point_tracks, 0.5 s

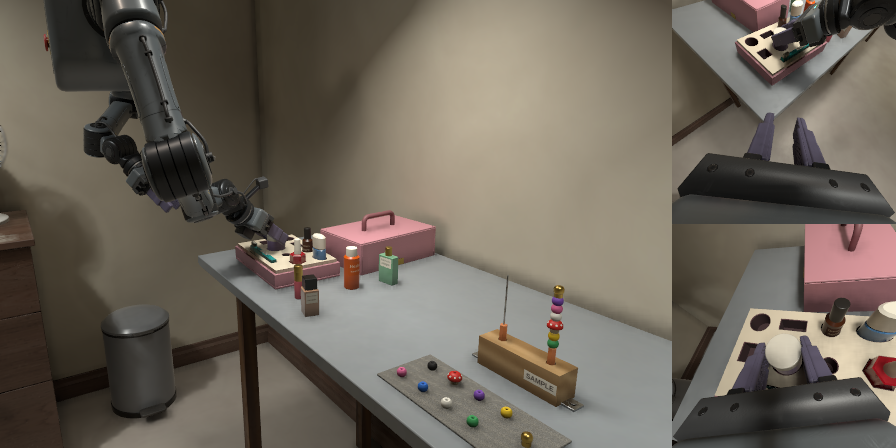R -155 32 1341, 52 45 73, 75 17 -64, 45. L -437 -52 1392, 69 72 -8, -35 25 -90, 29. Base. Camera 453, -1 -97 -26
0: (243.9, 213.9, 1.254)
1: (265.9, 233.2, 1.362)
2: (283.0, 237.8, 1.320)
10: (140.6, 171.6, 1.402)
11: (164.8, 205.5, 1.370)
12: (176.4, 201.6, 1.414)
base: (0.000, 0.000, 0.000)

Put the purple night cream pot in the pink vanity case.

0: (243.9, 217.8, 1.257)
1: (267.0, 237.2, 1.362)
2: (281.5, 241.1, 1.326)
10: (140.6, 171.6, 1.402)
11: (164.8, 205.5, 1.370)
12: (176.5, 201.6, 1.414)
